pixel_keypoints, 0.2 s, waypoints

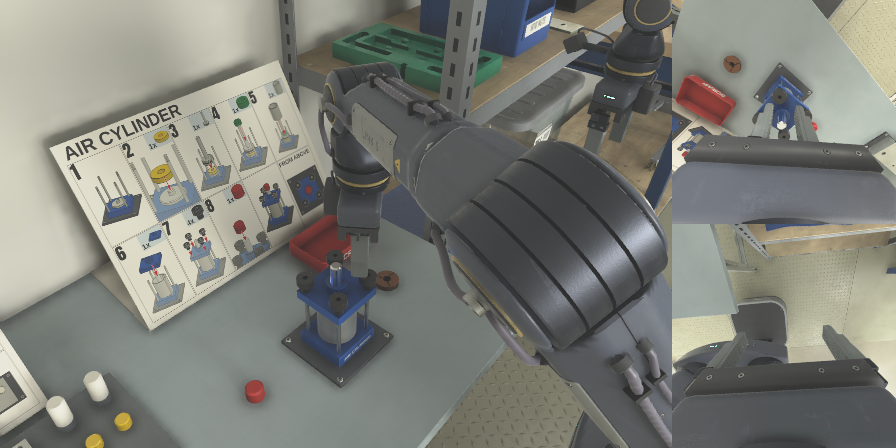R 415 -117 850, 1 78 62, 67 -47 58, 110. L 33 43 711, 1 78 63, -12 62 -77, 30. Base. Camera 650, -1 -78 -62

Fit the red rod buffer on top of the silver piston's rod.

R788277500 L501442472509582470496535480 B500500500
